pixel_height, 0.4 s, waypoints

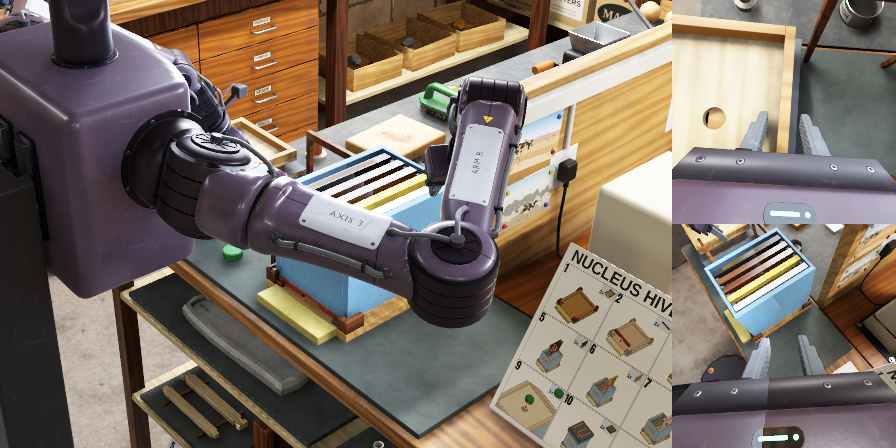R 183 778 1348, -12 76 63, 98 0 19, 35. L -170 1034 1862, 40 86 33, 64 0 -77, 40. Base. Camera 1148, 1 53 85, 100 -2 0

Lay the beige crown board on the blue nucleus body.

R448186370500500500500 L244167111500499500460 B500500500
